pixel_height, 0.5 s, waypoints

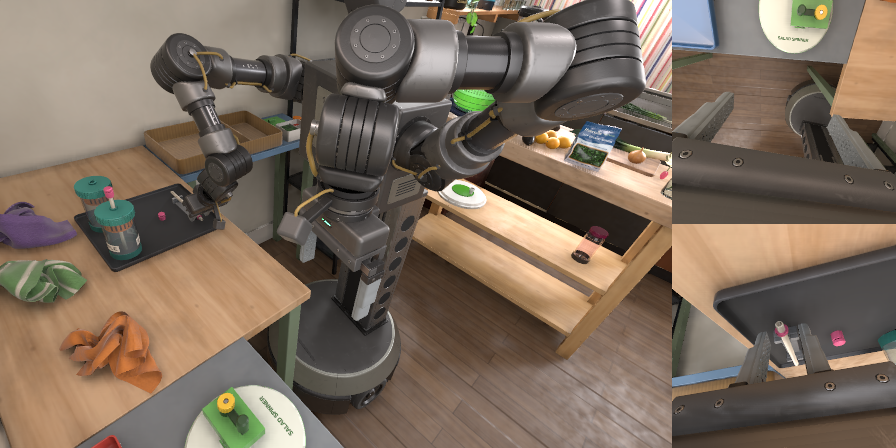R -314 663 850, -41 82 40, -69 0 -72, 34. L 40 357 345, 0 100 0, -61 0 79, 110. Base. Camera 698, 8 61 79, 99 -13 0

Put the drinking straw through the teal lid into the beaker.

R198215026500500499466 L332278340 B500500500
